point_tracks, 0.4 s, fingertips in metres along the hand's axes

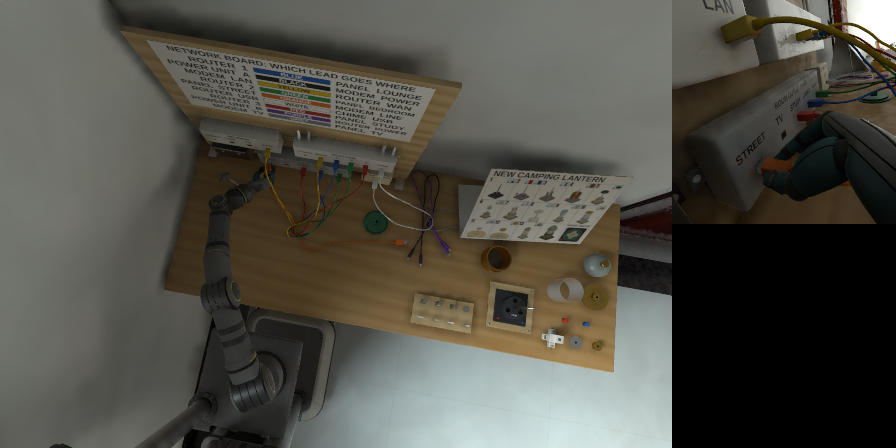R -229 -190 1339, 14 -75 65, 99 10 -11, 4, tips 13 28 104, 13 52 106, 6 38 52. Base. Camera 1356, 1 -19 -98
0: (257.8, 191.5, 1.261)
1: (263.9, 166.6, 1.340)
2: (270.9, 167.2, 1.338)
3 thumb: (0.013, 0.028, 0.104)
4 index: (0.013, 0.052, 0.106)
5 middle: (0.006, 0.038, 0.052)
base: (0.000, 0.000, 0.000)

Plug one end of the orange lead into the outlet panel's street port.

0: (257.3, 197.8, 1.260)
1: (262.7, 172.5, 1.339)
2: (271.1, 173.2, 1.336)
3 thumb: (0.013, 0.024, 0.105)
4 index: (0.013, 0.056, 0.106)
